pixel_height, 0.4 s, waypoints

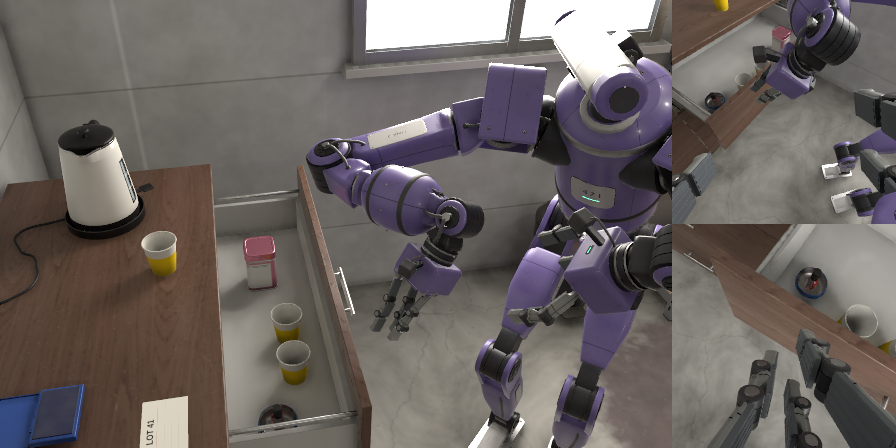R 102 884 886, -45 86 -22, -51 -5 86, 15. L 294 655 747, -48 66 57, 58 -25 77, 128. Camera 1102, 0 59 81, 100 1 0

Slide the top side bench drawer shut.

R387357125489524520500 L531283447
